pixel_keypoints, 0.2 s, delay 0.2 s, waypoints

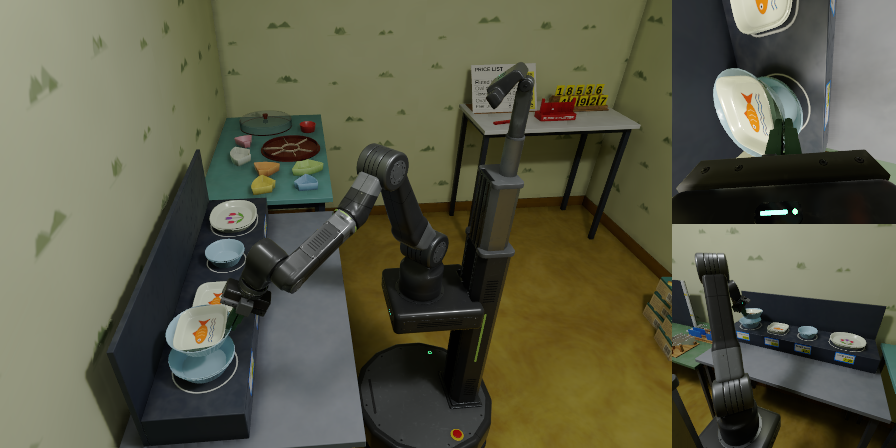R -260 250 1158, -46 77 45, 89 35 30, 2. Base. Camera 1055, -1 -84 -54

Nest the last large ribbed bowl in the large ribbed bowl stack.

R413604485392654487398655485 B500499500
